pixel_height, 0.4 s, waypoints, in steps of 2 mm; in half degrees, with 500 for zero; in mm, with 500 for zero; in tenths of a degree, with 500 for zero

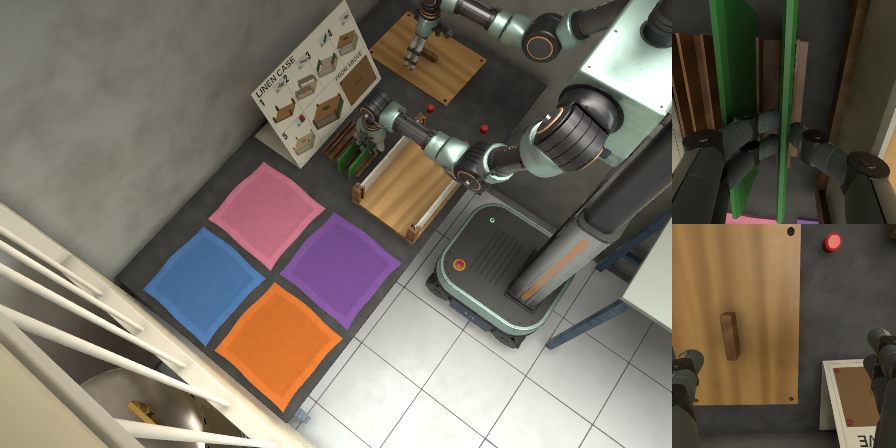R 234 1405 1144, 0 100 0, -62 0 -79, 126, tips 0 -75 146, 12 74 147, -12 74 147. L 61 1490 849, -5 100 4, 78 7 -62, 2, tips 0 10 145, 12 -9 146, -12 -9 146. Base. Camera 2368, -2 93 38, 100 2 0

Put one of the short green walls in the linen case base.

R423047482500500500500 L367146442500500500498t500476486i500519491m500519490
